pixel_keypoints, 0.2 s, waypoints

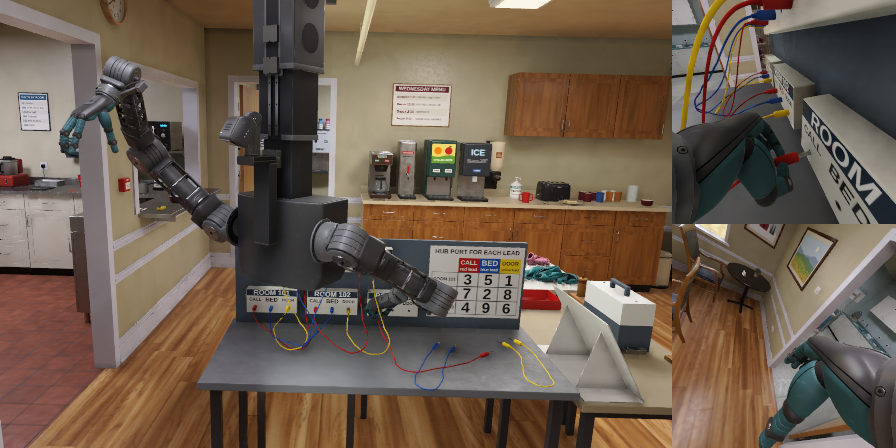R -612 -189 1254, -3 98 19, -55 15 -82, 96, tips 15 -12 123, 21 106 124, 4 106 125, -13 107 122. L 164 367 1974, -3 76 64, 100 2 2, 1, tips 16 -36 105, 18 -60 108, 7 -45 62, -10 -43 55. Base. Camera 812, 3 -98 -19

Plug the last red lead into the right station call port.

R255314501 L542604505542634505539634506t503486492i503515492m500500501r500501500 B500500500
